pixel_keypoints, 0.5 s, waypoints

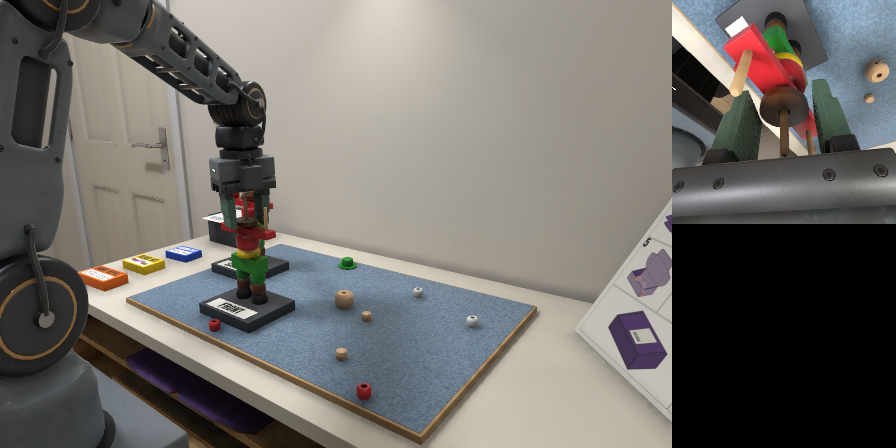R -153 -10 812, 3 97 26, 85 -16 50, 45. Base. Camera 382, -2 -96 -26

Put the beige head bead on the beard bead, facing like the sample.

R433330482418443481457436484 B500500500
